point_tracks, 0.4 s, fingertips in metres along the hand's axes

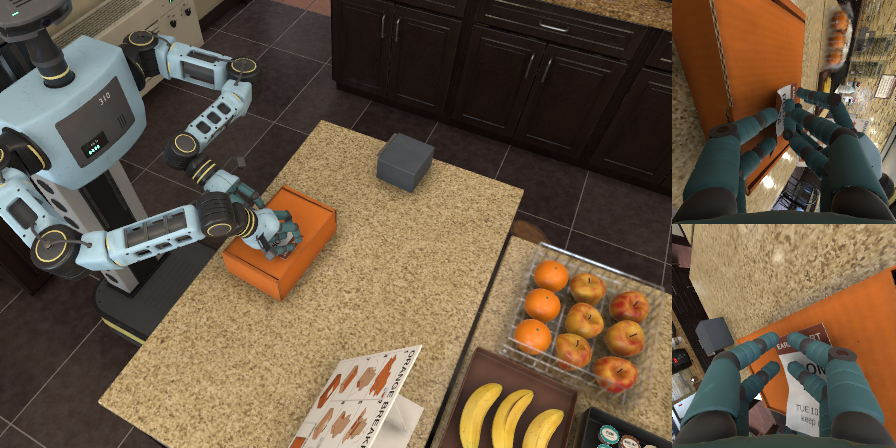R -105 30 1117, 55 22 81, -67 69 27, 7, tips 19 -13 131, 19 11 131, -19 12 131, -19 -13 131. L -180 -13 1127, 73 67 15, 44 -29 -85, 12, tips 19 14 131, 19 -14 131, -19 -17 131, -19 15 131. Base. Camera 1883, -1 -60 -80
0: (251.6, 224.9, 1.020)
1: (292.1, 232.1, 1.113)
2: (284.3, 240.5, 1.120)
3 thumb: (0.019, -0.013, 0.131)
4 index: (0.019, 0.011, 0.131)
5 middle: (-0.019, 0.012, 0.131)
6 ring: (-0.019, -0.013, 0.131)
10: (215.1, 181.2, 1.109)
11: (257.7, 215.0, 1.113)
12: (253.4, 219.2, 1.141)
13 thumb: (0.019, 0.014, 0.131)
14 index: (0.019, -0.014, 0.131)
15 middle: (-0.019, -0.017, 0.131)
16 ring: (-0.019, 0.015, 0.131)
base: (0.000, 0.000, 0.000)

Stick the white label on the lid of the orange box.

0: (252.3, 227.1, 1.026)
1: (294.9, 231.5, 1.117)
2: (281.7, 245.3, 1.129)
3 thumb: (0.019, -0.012, 0.131)
4 index: (0.019, 0.029, 0.135)
5 middle: (-0.019, 0.032, 0.135)
10: (204.1, 176.0, 1.123)
11: (246.2, 209.5, 1.127)
12: (242.2, 213.8, 1.154)
14 index: (0.019, -0.014, 0.132)
15 middle: (-0.019, -0.014, 0.131)
